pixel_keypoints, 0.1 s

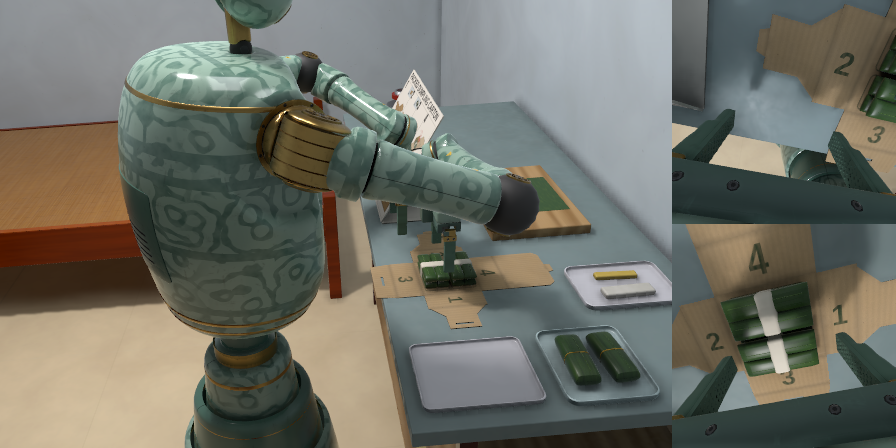R 219 56 1404, 6 89 46, 7 45 -89, 110. L 140 -13 1547, 6 90 44, 8 44 -90, 104. Base. Camera 1575, -6 -89 -46

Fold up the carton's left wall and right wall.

R614470464606529462619573469 L581420503586512502576477503 B500500500
